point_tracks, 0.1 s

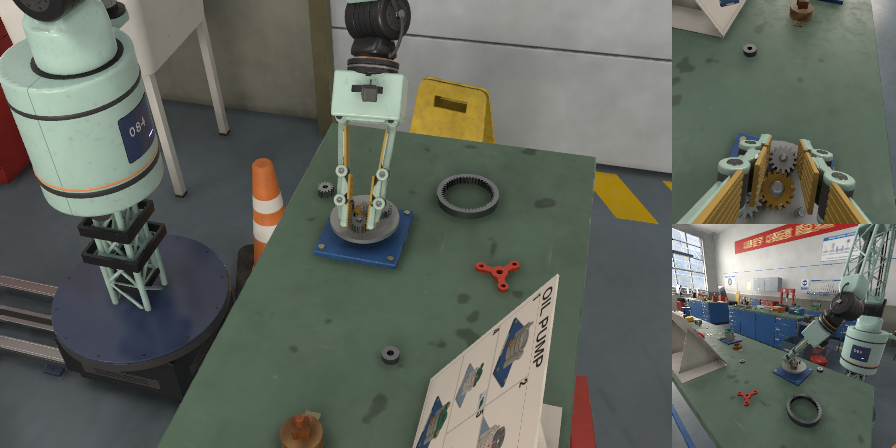R 41 -18 1341, -9 99 8, -98 -10 19, 32. Camera 952, -5 -75 -66
0: (364.9, 143.5, 1.332)
1: (373.3, 214.2, 1.336)
2: (343.7, 211.2, 1.346)

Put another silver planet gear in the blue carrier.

0: (364.8, 144.3, 1.333)
1: (369.9, 214.6, 1.339)
2: (347.1, 212.3, 1.346)
